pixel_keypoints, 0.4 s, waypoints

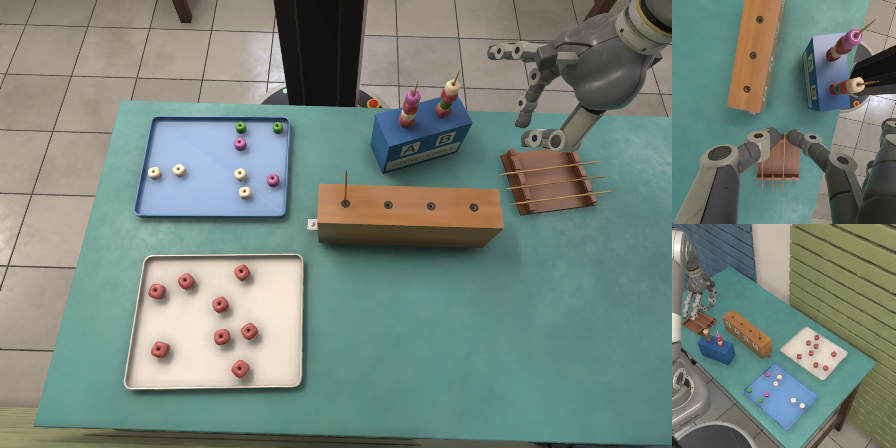R 287 -145 605, -23 35 91, -14 -94 33, 8, tips 0 -17 175, 30 123 158, 0 14 177, -30 123 158. Base. Camera 1512, 1 -37 -93

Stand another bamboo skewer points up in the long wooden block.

R723339703706404675700380674t500500501i500502498m500501500r500502498 B500500500
